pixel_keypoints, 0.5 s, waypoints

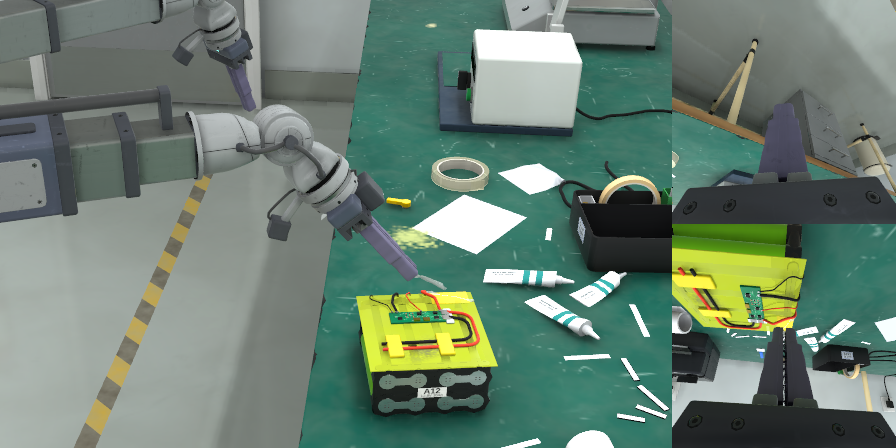R 87 54 1231, 63 65 43, -7 -50 86, 1. L -158 -218 1786, 25 72 65, -65 -38 66, 0. Camera 1525, 1 -87 -49

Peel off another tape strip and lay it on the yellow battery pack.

R492518454547629461546617458 L391236500408316501416322499
